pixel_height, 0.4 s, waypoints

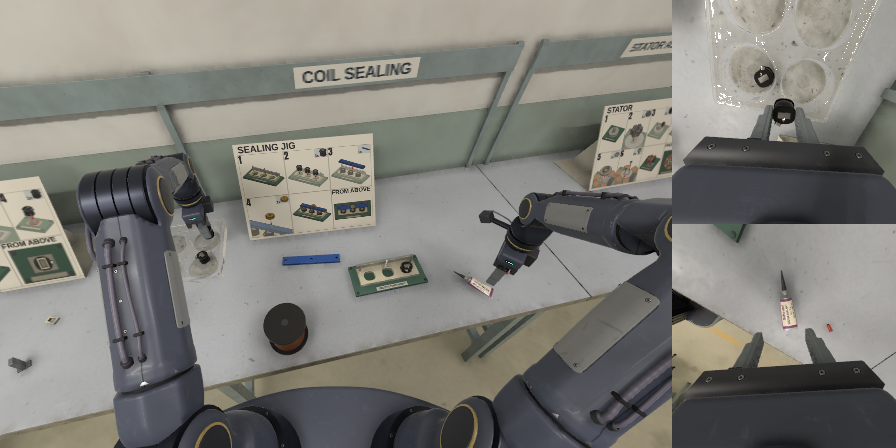R 413 633 391, 0 100 0, 60 0 80, 60. L -383 648 543, 0 100 0, -30 0 95, 31. Base. Head 0 49. Camera 741, 0 75 66, 100 0 0

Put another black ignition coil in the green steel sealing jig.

R496270107500500500500 L247237109500551501497 B500500500 E499500
